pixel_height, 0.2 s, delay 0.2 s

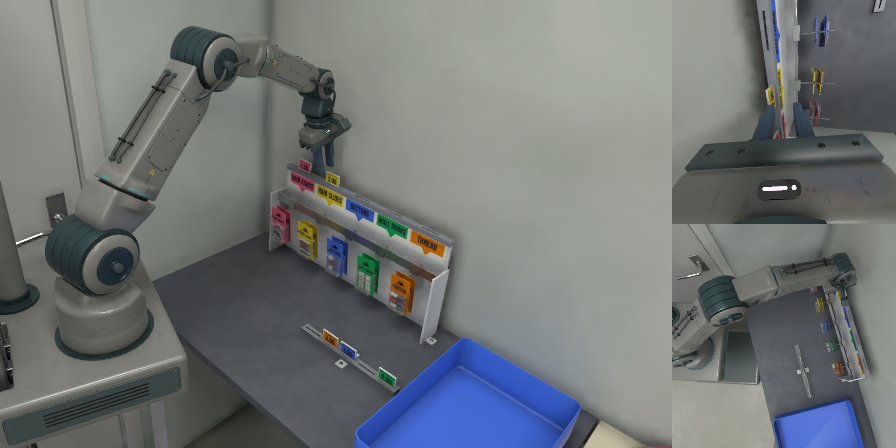R 18 573 1300, 16 97 17, -64 23 -73, 26. Base. Camera 906, 4 50 87, 100 -8 0

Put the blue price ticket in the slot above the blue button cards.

R326193291494500506501 B500500500
